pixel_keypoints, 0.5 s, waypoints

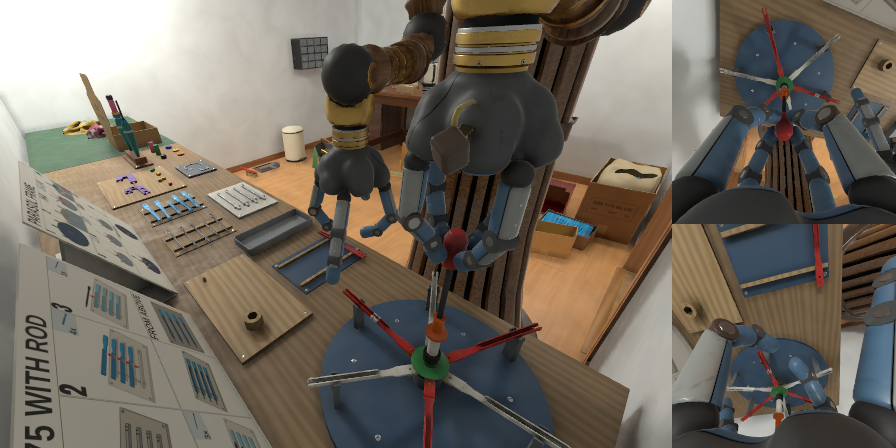R 33 21 592, 5 85 52, 97 9 -24, 28, tips 0 -24 163, 144 0 160, 0 24 162, -146 0 157. L 135 24 343, 5 85 53, -97 16 -17, 21, tips 0 19 179, 20 0 179, 0 -21 179, -21 0 179. Base. Camera 484, -5 -85 -53

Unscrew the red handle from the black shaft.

R514430500505512499527516501t500500500i503500497m500500500r500500500 L636375502597540489634522515t500508499i507500499m500493499r494500499 B500500500
